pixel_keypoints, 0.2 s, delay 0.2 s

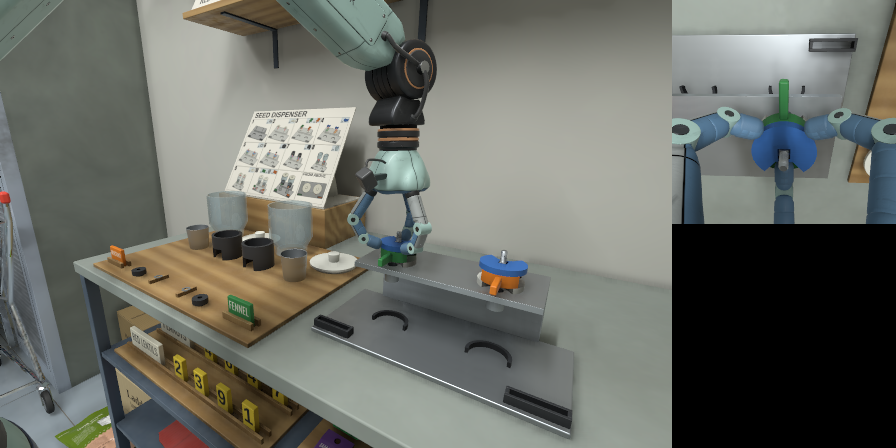R 91 38 525, 1 97 23, -41 -20 89, 41, tips 0 -28 133, 24 14 132, -25 15 132. Base. Camera 311, 0 -96 -26

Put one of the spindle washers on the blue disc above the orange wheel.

R560414498570540494546523502t500498500i502501500m499500500 B500500500
